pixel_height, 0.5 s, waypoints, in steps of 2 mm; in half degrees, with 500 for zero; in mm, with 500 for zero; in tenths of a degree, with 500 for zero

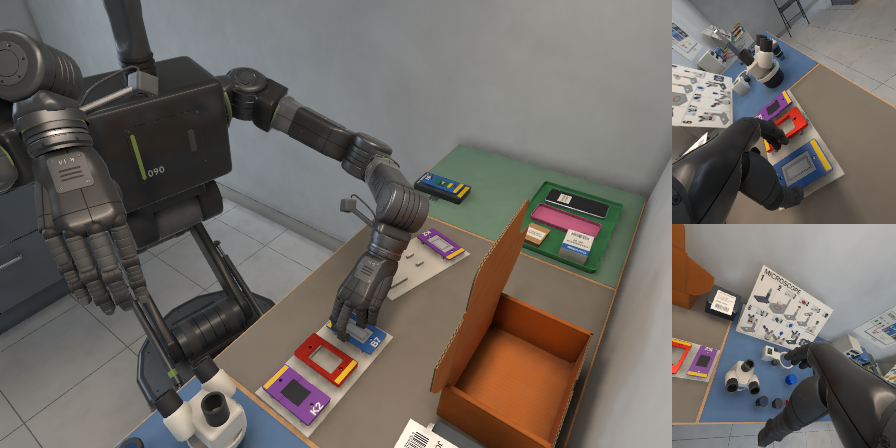R -252 334 363, 0 100 0, 51 0 -86, 96, tips 15 -12 123, 21 106 124, 4 106 125, -13 107 122, -28 104 102. L 27 608 504, 0 100 0, 63 0 77, 62, tips 15 -9 124, 24 -86 125, 6 -86 125, -10 -40 66, -22 -40 59. Base. Camera 1438, -1 61 79, 100 2 0

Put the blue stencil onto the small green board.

L355328401500501500499t500500500i500501500m500500500l501500499 B500500500
